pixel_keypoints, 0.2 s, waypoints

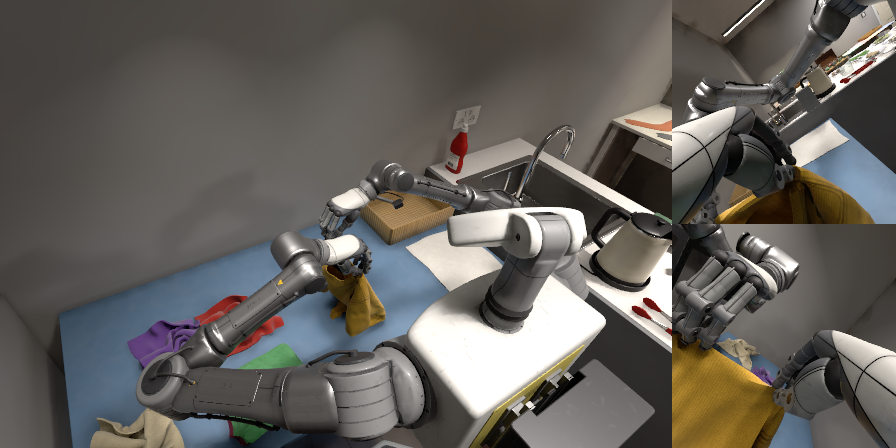R -11 36 1109, -40 82 41, -74 -3 -67, 0, tips 18 48 133, 25 62 136, 7 58 134, -11 54 131. L 61 118 1021, 30 56 77, -79 61 -13, 0, tips 18 -48 132, 25 -61 135, 7 -59 135, -11 -55 131. Base. Camera 1081, 5 -75 -66

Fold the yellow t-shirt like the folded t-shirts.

R513450481496506479490505479t502519492i497484494m500494497r500500500 L505519474518560477524552476t501482492i497514494m499506497r500499500 B500500500
